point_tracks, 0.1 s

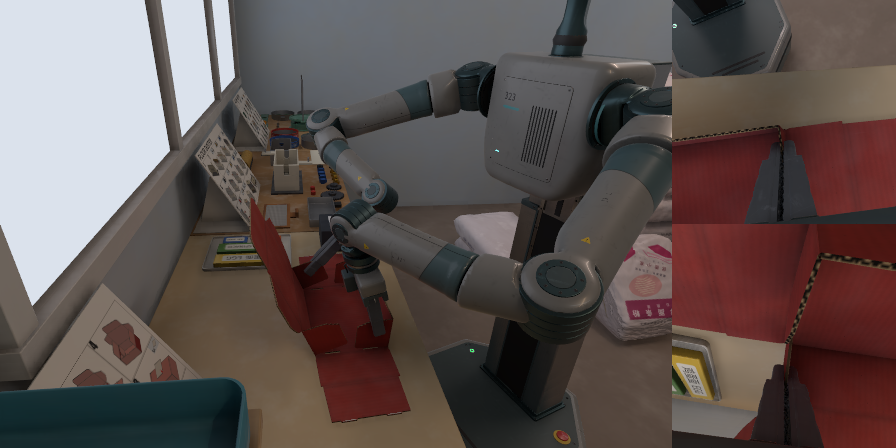R -66 116 1062, -67 71 22, 18 44 -88, 2. L 88 219 873, 21 85 48, 19 45 -88, 2. Base. Camera 644, 1 -89 -45
0: (340.7, 235.4, 1.036)
1: (308.5, 265.9, 1.072)
2: (309.6, 270.6, 1.053)
10: (366.9, 282.1, 0.815)
11: (378.4, 330.2, 0.863)
12: (375.5, 323.3, 0.882)
base: (0.000, 0.000, 0.000)

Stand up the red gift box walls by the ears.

0: (351.5, 244.0, 1.051)
1: (313.3, 268.8, 1.075)
2: (314.5, 273.1, 1.057)
10: (360.8, 285.7, 0.813)
11: (376.1, 332.3, 0.862)
12: (373.5, 325.9, 0.879)
